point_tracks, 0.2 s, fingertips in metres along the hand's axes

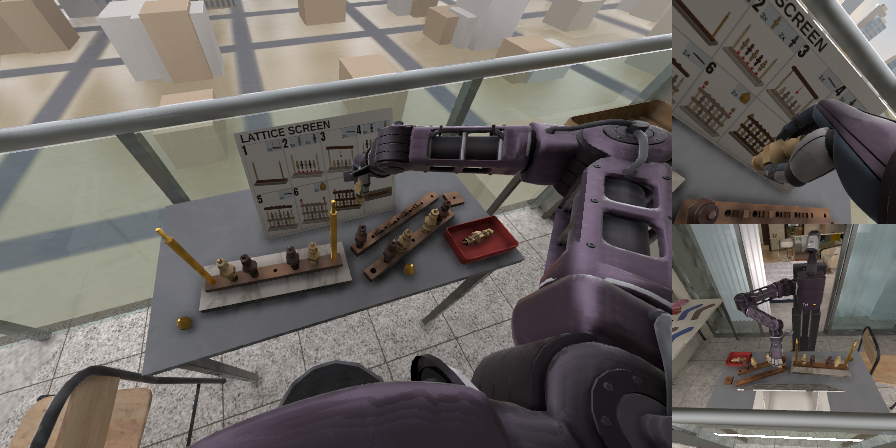R 61 -92 595, 1 58 81, -27 -78 56, 26, tips 12 20 105, 17 59 105, 3 59 106, -11 64 103, -23 62 92. Base. Head -15 54. Camera 622, 0 -58 -81
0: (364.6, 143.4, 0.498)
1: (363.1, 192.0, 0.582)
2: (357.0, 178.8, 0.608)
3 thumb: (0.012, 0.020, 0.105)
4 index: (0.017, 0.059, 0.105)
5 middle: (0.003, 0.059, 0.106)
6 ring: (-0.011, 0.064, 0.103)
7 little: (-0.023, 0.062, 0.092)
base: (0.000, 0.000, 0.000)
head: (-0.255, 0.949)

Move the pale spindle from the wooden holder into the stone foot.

0: (336.8, 147.9, 0.475)
1: (339.1, 195.3, 0.564)
2: (334.0, 186.1, 0.581)
3 thumb: (0.013, 0.037, 0.101)
4 index: (0.017, 0.050, 0.104)
5 middle: (0.003, 0.052, 0.104)
7 little: (-0.023, 0.062, 0.091)
